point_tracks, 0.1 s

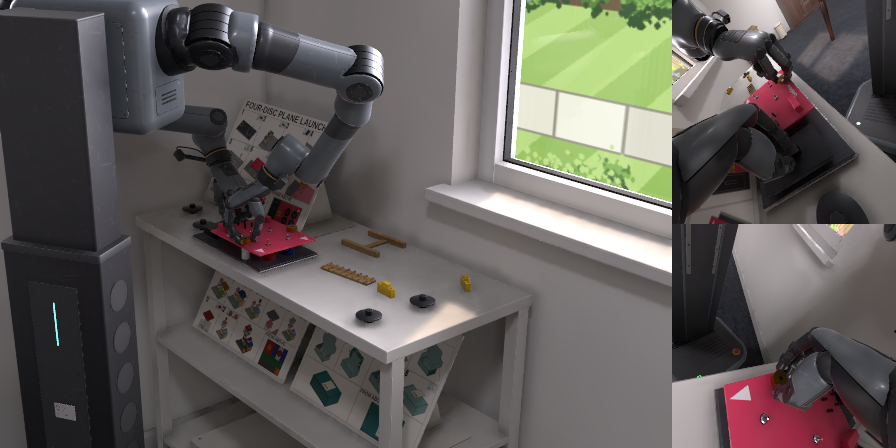R -208 28 2210, 1 94 33, -99 -3 10, 18, tips 16 28 123, 25 63 125, 6 60 123, -13 41 58. L -263 -14 2377, 0 94 34, -63 -26 73, 9, tips 17 -33 123, 24 -58 125, 6 -58 125, -14 -43 56. Base. Camera 849, 0 -94 -34
0: (241.8, 184.9, 2.170)
1: (252.0, 235.4, 2.208)
2: (235.7, 234.9, 2.212)
3: (0.016, 0.028, 0.123)
4: (0.025, 0.063, 0.125)
5: (0.006, 0.060, 0.123)
6: (-0.013, 0.041, 0.058)
10: (225.9, 170.6, 2.336)
11: (224.6, 216.0, 2.387)
12: (231.0, 219.0, 2.366)
13: (0.017, -0.033, 0.123)
14: (0.024, -0.058, 0.125)
15: (0.006, -0.058, 0.125)
16: (-0.014, -0.043, 0.056)
base: (0.000, 0.000, 0.000)

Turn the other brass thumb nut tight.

0: (242.1, 184.9, 2.170)
1: (248.0, 235.9, 2.206)
2: (239.9, 234.3, 2.216)
3: (0.020, 0.046, 0.118)
4: (0.024, 0.055, 0.122)
5: (0.006, 0.055, 0.121)
6: (-0.013, 0.042, 0.057)
10: (225.9, 172.1, 2.338)
11: (225.4, 217.8, 2.386)
12: (229.9, 219.9, 2.372)
13: (0.019, -0.051, 0.117)
14: (0.024, -0.047, 0.121)
15: (0.006, -0.050, 0.122)
16: (-0.013, -0.043, 0.056)
